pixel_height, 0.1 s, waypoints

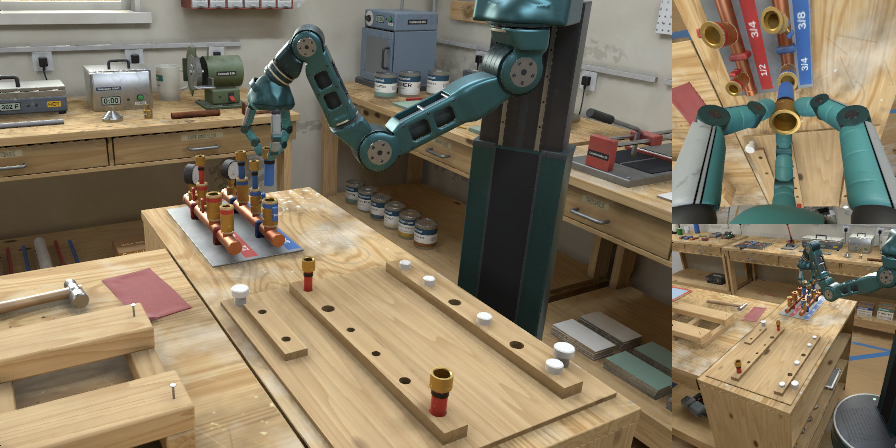R -133 372 1349, -5 100 -2, 98 5 -18, 23, tips 0 -18 151, 18 10 151, -18 10 151. Base. Camera 594, 1 37 93, 100 -3 0

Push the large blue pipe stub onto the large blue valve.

R268157206500500501501t500532479i462477467m538477467 B500500500
